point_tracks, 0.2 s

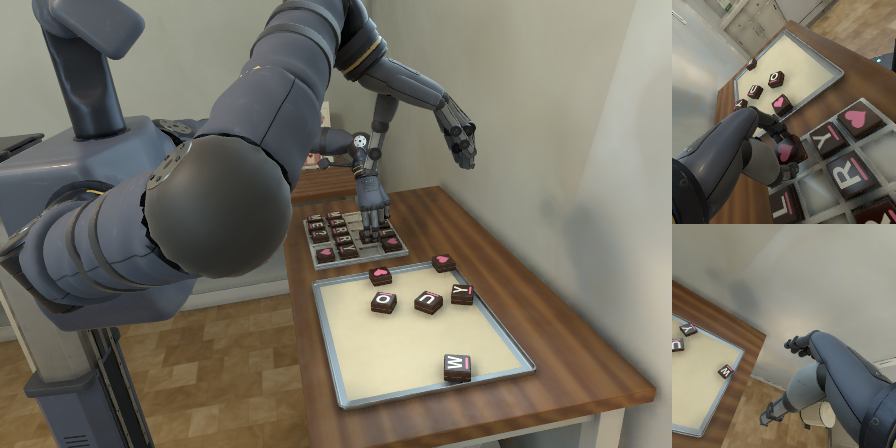R 101 -80 628, 10 91 41, 99 -11 1, 96, tips 15 -12 123, 21 106 124, 4 106 125, -13 107 122, -28 104 102. L 83 21 1245, 10 91 41, -14 -39 91, 36, tips 15 -21 124, 23 -72 126, 7 -72 126, -10 -41 61, -22 -40 55. Camera 601, -10 -91 -41
0: (411.0, 61.9, 0.580)
1: (369.3, 165.1, 0.628)
2: (459.7, 154.8, 0.629)
3: (0.015, -0.012, 0.123)
4: (0.021, 0.106, 0.124)
5: (0.004, 0.106, 0.125)
6: (-0.013, 0.107, 0.122)
7: (-0.028, 0.104, 0.102)
10: (364.2, 186.7, 1.196)
11: (365.7, 226.9, 1.270)
12: (370.2, 236.0, 1.219)
13: (0.015, -0.021, 0.124)
14: (0.023, -0.072, 0.126)
15: (0.007, -0.072, 0.126)
16: (-0.010, -0.041, 0.061)
17: (-0.022, -0.040, 0.055)

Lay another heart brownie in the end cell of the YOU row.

0: (411.2, 61.9, 0.579)
1: (369.4, 165.2, 0.628)
2: (459.9, 154.9, 0.629)
10: (365.3, 193.0, 1.202)
11: (367.2, 233.8, 1.269)
12: (370.7, 240.6, 1.232)
13: (0.015, -0.025, 0.124)
14: (0.023, -0.070, 0.125)
15: (0.006, -0.070, 0.125)
17: (-0.021, -0.040, 0.055)
